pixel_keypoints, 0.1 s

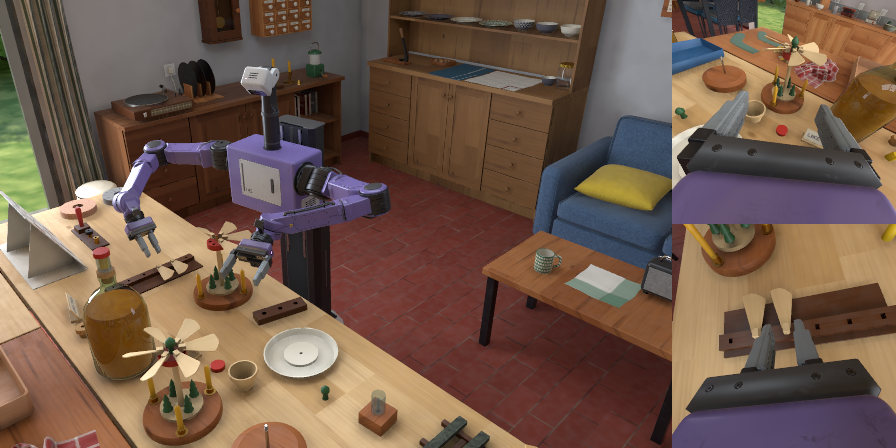R -655 98 2028, 51 85 -16, -73 33 -60, 29. L -269 147 1587, -34 67 -66, -94 -16 32, 94. Base. Camera 1852, -1 -88 -47

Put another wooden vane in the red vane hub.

R305506500326545500314552500 L422532500 B500500500
